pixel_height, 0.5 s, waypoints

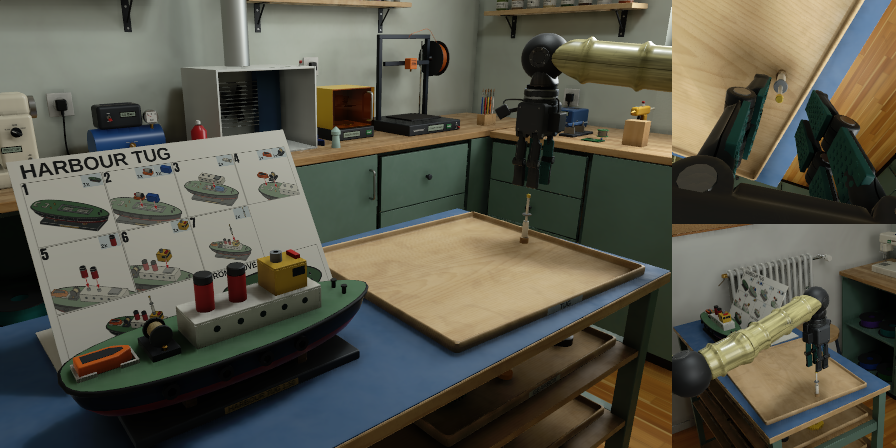R 395 260 1091, -1 100 -1, 72 1 69, 36. Camera 407, 0 31 95, 100 1 0

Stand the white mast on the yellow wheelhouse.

R531179138501499500500
